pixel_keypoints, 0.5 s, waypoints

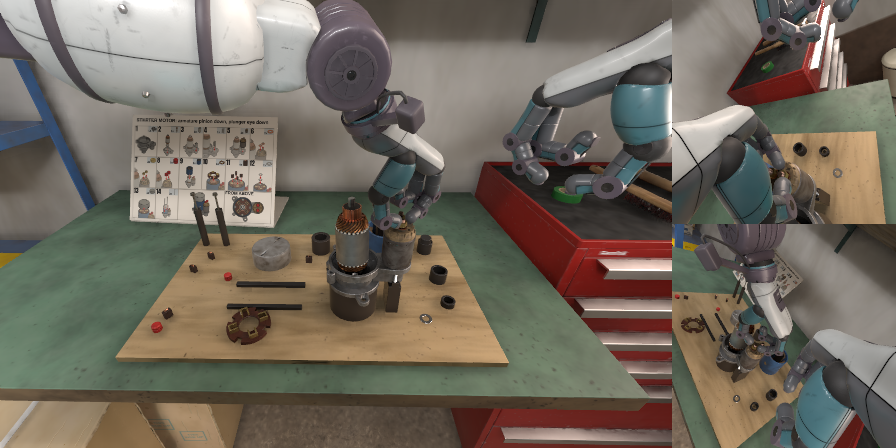R 248 -41 335, 0 85 52, -52 -44 73, 7, tips 24 39 134, 26 78 136, 9 54 93. L 99 0 459, -7 85 52, -81 26 -53, 4, tips 24 -41 133, 27 -76 135, 8 -54 92. Base. Camera 435, 0 -86 -52

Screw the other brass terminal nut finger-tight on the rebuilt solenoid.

R765266502t500500500i500500500m500500500 L580386501558499510569498492t501495498i501506499m500500500 B500500500
